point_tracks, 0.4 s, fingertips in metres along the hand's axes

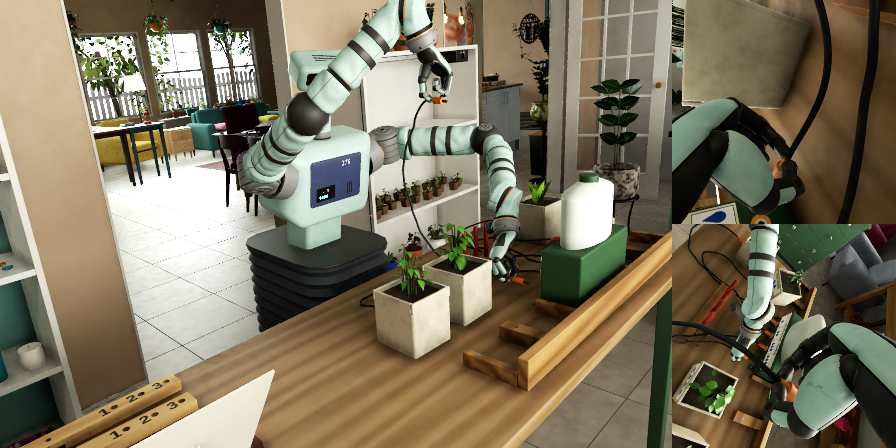R 204 -251 1104, -8 99 8, 89 4 45, 0, tips 15 30 91, 16 45 92, 6 38 54. L 415 136 1250, 43 90 -3, 72 -32 61, 0, tips 14 -30 91, 16 -45 92, 6 -38 54. Base. Camera 564, -9 -95 -29
0: (438.3, 44.3, 1.094)
1: (428.6, 102.1, 1.099)
2: (436.3, 103.5, 1.108)
3 thumb: (0.015, 0.030, 0.091)
4 index: (0.016, 0.045, 0.092)
5 middle: (0.006, 0.038, 0.054)
10: (488.4, 234.6, 1.253)
11: (512.7, 278.8, 1.256)
12: (508.4, 282.1, 1.243)
13 thumb: (0.014, -0.030, 0.091)
14 index: (0.016, -0.045, 0.092)
15 middle: (0.006, -0.038, 0.054)
base: (0.000, 0.000, 0.000)

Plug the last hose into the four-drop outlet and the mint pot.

0: (437.7, 44.5, 1.093)
1: (428.0, 102.4, 1.098)
2: (435.9, 103.8, 1.107)
3 thumb: (0.016, 0.035, 0.088)
4 index: (0.017, 0.041, 0.089)
5 middle: (0.006, 0.038, 0.053)
10: (488.5, 234.5, 1.252)
11: (512.8, 278.8, 1.255)
12: (508.4, 282.1, 1.243)
13 thumb: (0.015, -0.034, 0.089)
14 index: (0.017, -0.041, 0.090)
